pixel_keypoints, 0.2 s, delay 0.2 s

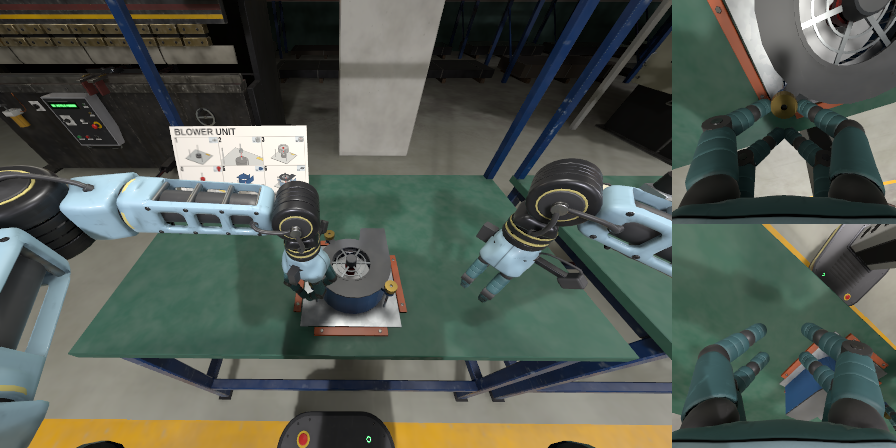R 288 114 441, 0 70 72, -80 43 -42, 35, tips 18 -26 131, 19 26 131, -19 25 131, -19 -25 131. L -55 136 482, 0 70 72, 93 27 -26, 24, tips 18 20 131, 19 -20 131, -19 -6 131, -19 7 131. Base. Head 0 46. Camera 550, 0 -70 -72

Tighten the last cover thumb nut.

R679527501650575498638595503t500499500i500500500m500500500r500500500 L468542500478596506469589495t500468482i500546467m500543460r500457461 B500500500
